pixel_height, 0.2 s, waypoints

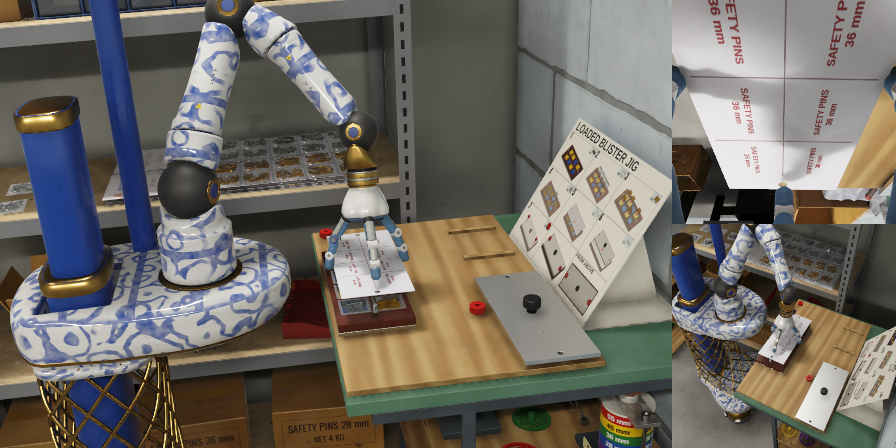R 20 673 1397, 2 97 -24, 92 -12 -38, 142, tips 0 -83 146, 72 43 145, -68 40 147. Base. Camera 766, -3 39 92, 100 6 0

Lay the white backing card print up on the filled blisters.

R366265091500500500492t500502501i497497501m500500500
